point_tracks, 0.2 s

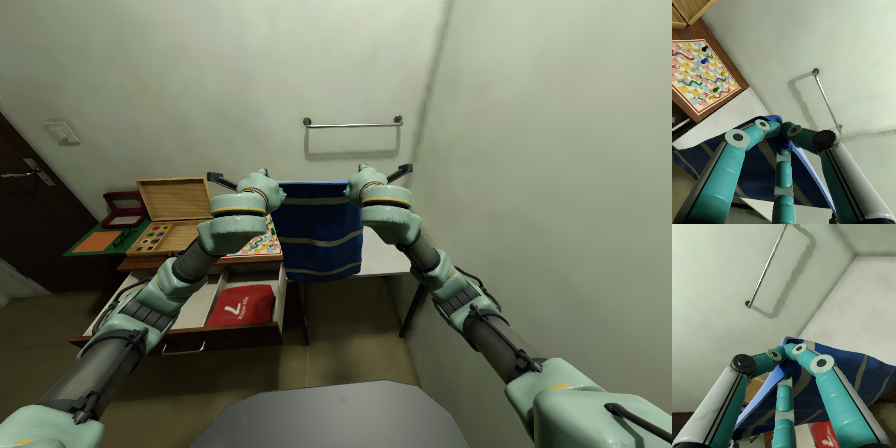R 63 -115 590, -8 -38 92, 3 92 39, 0, tips 0 -4 147, 6 3 149, -11 8 148. L -173 -101 574, -8 -38 92, -2 -92 -39, 2, tips 0 4 147, 8 -8 147, -10 -6 147. Base. Head -5 40. Camera 957, 0 -76 -65
0: (368.9, 190.8, 0.479)
1: (358.8, 175.5, 0.586)
2: (358.7, 183.2, 0.594)
3: (0.000, -0.004, 0.147)
4: (0.006, 0.003, 0.149)
5: (-0.011, 0.008, 0.148)
10: (256.2, 196.7, 0.464)
11: (266.9, 179.5, 0.570)
12: (268.1, 188.0, 0.579)
13: (0.000, 0.004, 0.147)
14: (0.008, -0.008, 0.147)
15: (-0.010, -0.006, 0.147)
base: (0.000, 0.000, 0.000)
head: (-0.086, 0.700)

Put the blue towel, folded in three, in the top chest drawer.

0: (369.9, 190.9, 0.479)
1: (359.7, 164.9, 0.575)
2: (359.3, 193.4, 0.604)
3: (0.000, 0.029, 0.120)
4: (-0.037, -0.021, 0.101)
5: (0.030, -0.017, 0.107)
10: (256.7, 196.6, 0.464)
11: (265.9, 170.1, 0.561)
12: (269.7, 196.6, 0.587)
13: (0.000, -0.030, 0.120)
14: (-0.030, 0.017, 0.106)
15: (0.028, 0.017, 0.108)
base: (0.002, 0.011, 0.000)
